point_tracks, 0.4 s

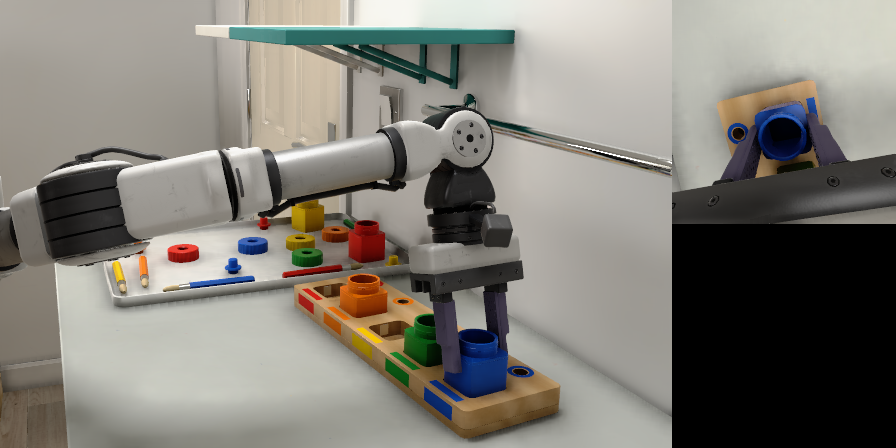R 146 137 798, 11 99 3, -89 11 -44, 49. Base. Camera 402, 1 -97 -26
0: (462.5, 240.0, 0.795)
1: (500.6, 348.0, 0.813)
2: (447.1, 360.3, 0.783)
base: (0.000, 0.000, 0.000)

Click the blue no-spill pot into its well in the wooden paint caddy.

0: (462.0, 263.2, 0.800)
1: (496.6, 370.9, 0.816)
2: (450.2, 382.2, 0.790)
